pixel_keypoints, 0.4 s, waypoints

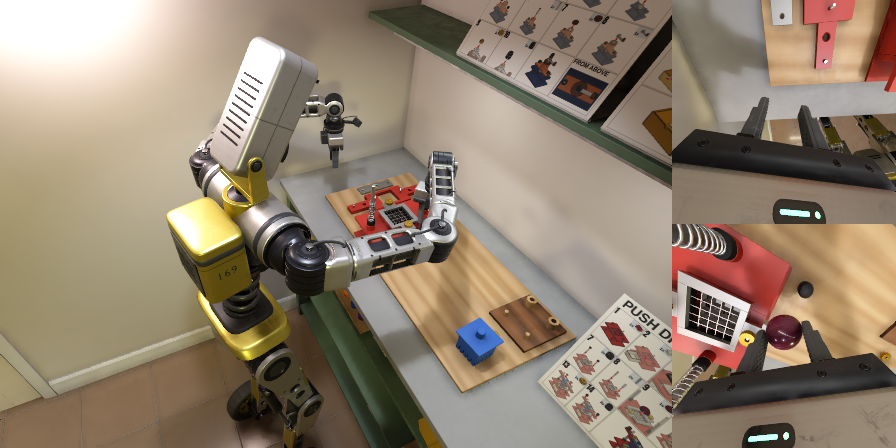R 286 -9 1265, 0 75 66, 90 29 -33, 48. L -7 -223 1464, 0 75 66, 15 65 -74, 42. Base. Camera 987, 0 -75 -66

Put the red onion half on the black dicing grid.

R576431532562474528580481533 L497359500498411500496397500 B500500500
